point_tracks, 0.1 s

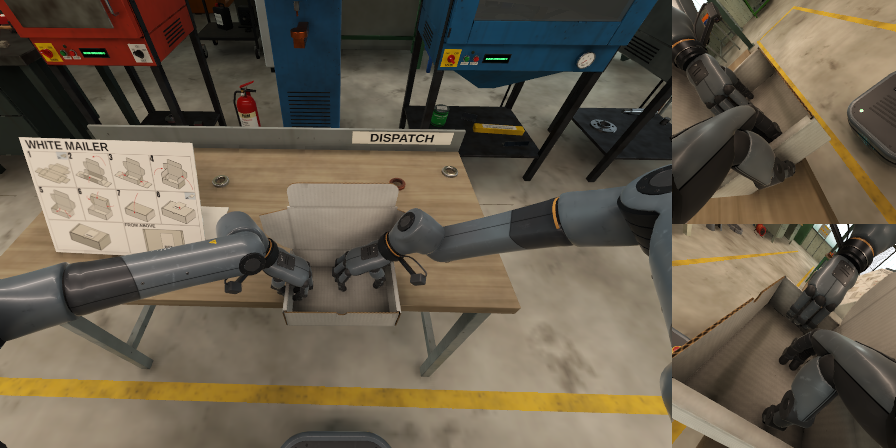R 57 147 723, -1 64 77, -100 -2 1, 65, tips 17 4 123, 27 85 125, 6 88 124, -16 88 121. L -106 164 695, -14 63 76, -99 -9 -11, 7, tips 16 -34 123, 24 -58 124, 6 -58 123, -14 -59 120. Base. Head 0 50. Camera 1465, 0 -65 -76
0: (361.9, 255.8, 0.630)
1: (375.4, 283.1, 0.722)
2: (340.7, 282.4, 0.723)
3: (0.017, 0.004, 0.123)
4: (0.027, 0.085, 0.125)
5: (0.006, 0.088, 0.124)
6: (-0.016, 0.088, 0.121)
10: (291.8, 266.0, 0.603)
11: (284.5, 291.9, 0.693)
12: (296.0, 292.6, 0.696)
13: (0.016, -0.034, 0.123)
14: (0.024, -0.058, 0.124)
15: (0.006, -0.058, 0.123)
16: (-0.014, -0.059, 0.120)
base: (0.000, 0.000, 0.000)
head: (0.000, 0.872)

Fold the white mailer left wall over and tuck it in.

0: (362.4, 258.9, 0.639)
1: (375.7, 285.3, 0.732)
2: (341.9, 284.7, 0.732)
3: (0.017, 0.007, 0.124)
4: (0.027, 0.087, 0.125)
10: (292.3, 266.2, 0.608)
11: (284.3, 291.9, 0.698)
12: (296.6, 292.7, 0.701)
14: (0.024, -0.060, 0.124)
15: (0.006, -0.061, 0.123)
16: (-0.014, -0.062, 0.120)
